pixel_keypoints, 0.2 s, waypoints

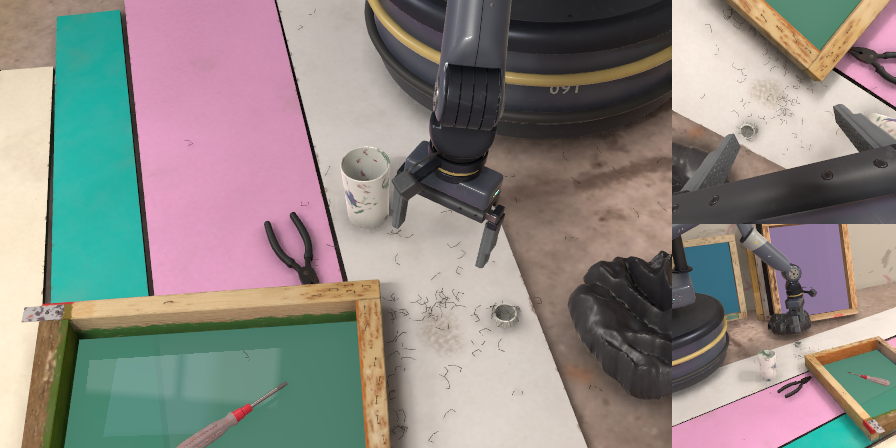R 133 16 1219, -7 71 70, -85 -41 34, 110. Camera 1116, -7 -65 -76

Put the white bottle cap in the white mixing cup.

R657418483694550485604488492
